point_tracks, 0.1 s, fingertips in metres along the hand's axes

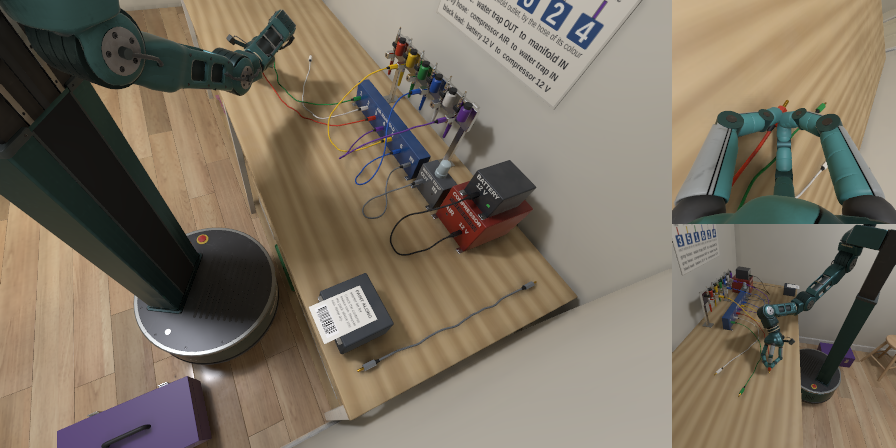R -281 -578 1089, -32 -25 91, 72 -69 6, 0, tips 0 -11 149, 1 1 145, -9 5 149. Base. Camera 1432, 9 -54 -84
0: (259.3, 51.8, 0.979)
1: (254.0, 62.5, 1.089)
2: (258.2, 58.8, 1.090)
3 thumb: (0.000, -0.011, 0.149)
4 index: (0.001, 0.001, 0.145)
5 middle: (-0.009, 0.005, 0.149)
base: (0.000, 0.000, 0.000)

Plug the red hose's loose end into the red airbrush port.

0: (264.0, 44.9, 0.950)
1: (262.9, 58.2, 1.065)
2: (267.4, 54.6, 1.065)
3 thumb: (0.000, 0.002, 0.142)
4 index: (-0.008, -0.005, 0.137)
5 middle: (0.010, -0.006, 0.136)
